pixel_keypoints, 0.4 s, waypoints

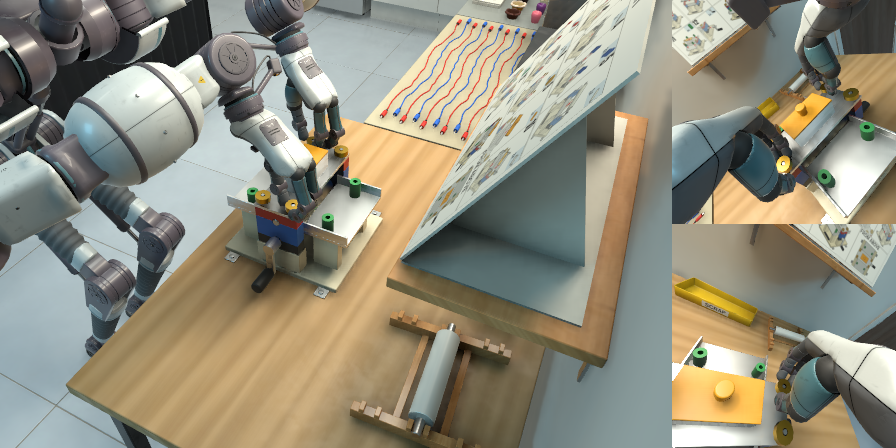R -79 -38 965, 0 72 69, 70 50 -52, 19, tips 21 41 151, 33 82 154, 9 80 153. L -47 -171 1109, -1 72 69, -72 -49 49, 28, tips 21 -33 153, 34 -80 155, 8 -82 154. Base. Camera 1607, 1 -73 -68

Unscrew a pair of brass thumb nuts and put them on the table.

R451381501452461496457472503t505536484i498481494m499483493 L475289502473367495479374506t506456482i497521492m499521491 B500500500
